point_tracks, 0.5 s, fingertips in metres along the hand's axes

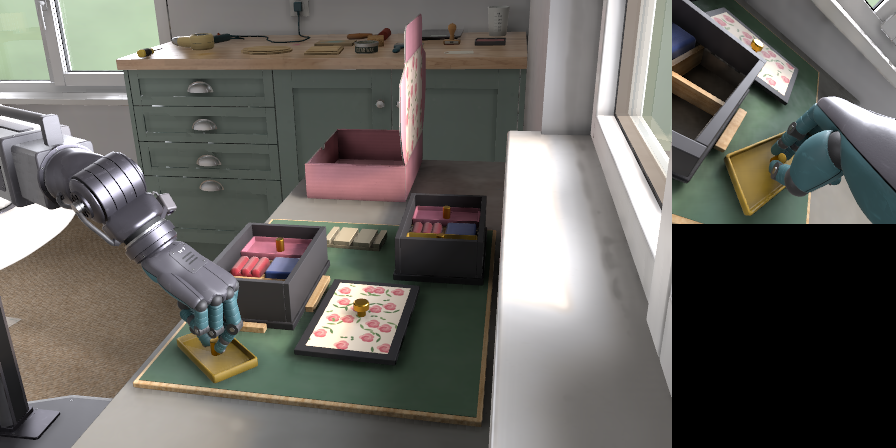R -155 146 896, 5 92 39, 94 9 -34, 6, tips 15 36 122, 23 55 121, 6 59 123, -8 30 74, -17 31 66. Base. Camera 502, -4 -92 -38
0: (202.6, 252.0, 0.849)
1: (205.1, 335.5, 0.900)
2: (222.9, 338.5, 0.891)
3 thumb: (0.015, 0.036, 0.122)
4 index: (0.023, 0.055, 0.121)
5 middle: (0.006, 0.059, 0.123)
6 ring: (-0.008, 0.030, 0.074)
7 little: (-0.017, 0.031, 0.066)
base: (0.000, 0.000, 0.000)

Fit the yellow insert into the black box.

0: (198.6, 202.5, 0.832)
1: (203.9, 291.3, 0.881)
2: (218.2, 292.9, 0.875)
3 thumb: (0.016, 0.040, 0.121)
4 index: (0.023, 0.053, 0.120)
5 middle: (0.006, 0.056, 0.122)
6 ring: (-0.008, 0.029, 0.070)
7 little: (-0.017, 0.031, 0.064)
